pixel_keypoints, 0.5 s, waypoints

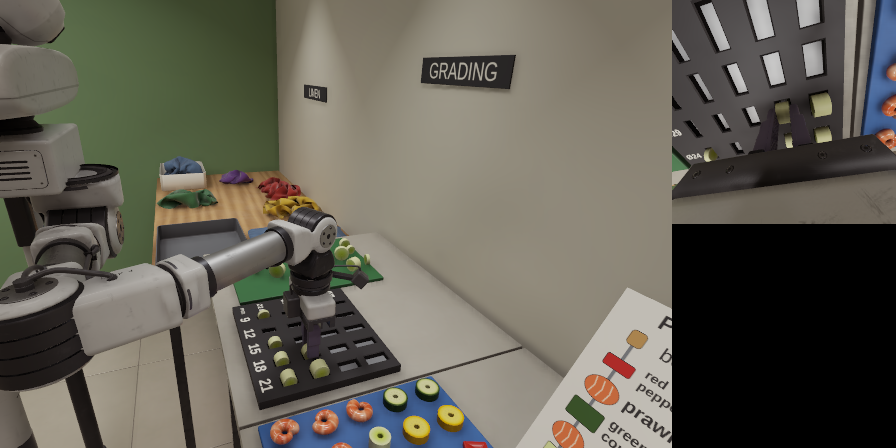R -46 219 712, -3 93 36, 37 34 -86, 17. Base. Camera 492, 3 -93 -36

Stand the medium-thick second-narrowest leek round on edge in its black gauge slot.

R474591499470666506479691492 B500500500
